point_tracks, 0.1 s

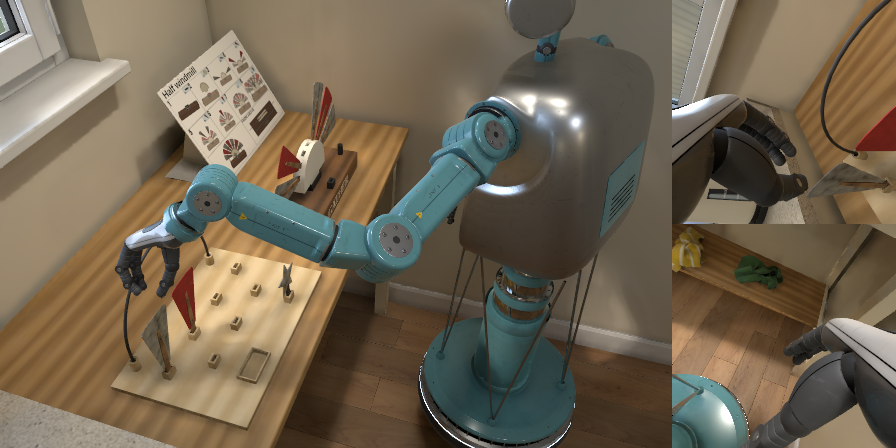R 382 -10 1607, 15 94 30, -84 -4 54, 96, tips 15 -12 123, 21 106 124, 4 106 125. L -307 104 934, -14 91 38, 97 21 -15, 22, tips 15 -28 124, 21 -65 125, 4 -65 125. Base. Camera 1736, -2 -76 -65
0: (465.9, 178.8, 1.571)
1: (489.2, 220.3, 1.576)
2: (449.8, 218.7, 1.639)
3: (0.015, -0.012, 0.123)
4: (0.021, 0.106, 0.124)
5: (0.004, 0.106, 0.125)
10: (151.3, 219.6, 0.889)
11: (161.3, 289.0, 0.931)
12: (138.3, 283.2, 0.937)
13: (0.015, -0.028, 0.124)
14: (0.021, -0.065, 0.125)
15: (0.004, -0.065, 0.125)
base: (0.000, 0.000, 0.000)

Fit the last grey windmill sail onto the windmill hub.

0: (465.9, 178.8, 1.572)
1: (489.3, 220.3, 1.576)
2: (449.8, 218.7, 1.639)
10: (149.6, 237.5, 0.895)
11: (159.2, 306.2, 0.935)
12: (136.7, 300.3, 0.942)
